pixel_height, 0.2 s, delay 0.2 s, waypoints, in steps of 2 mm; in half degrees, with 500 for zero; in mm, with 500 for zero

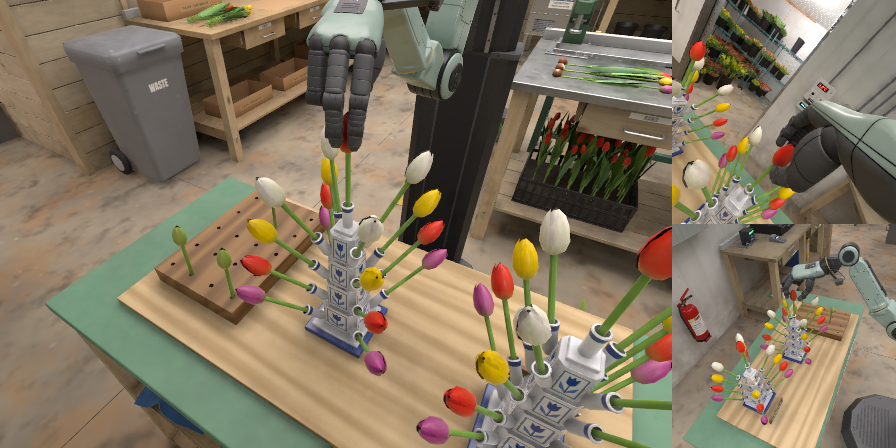R 14 215 424, -11 93 -35, -22 -36 -90, 35, tips 19 29 149, 31 83 150, 8 84 149, -13 48 79. Camera 1431, -1 66 76, 100 2 0

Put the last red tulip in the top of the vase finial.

R349128610502500499503t500497500i500502500m500502500r500500500
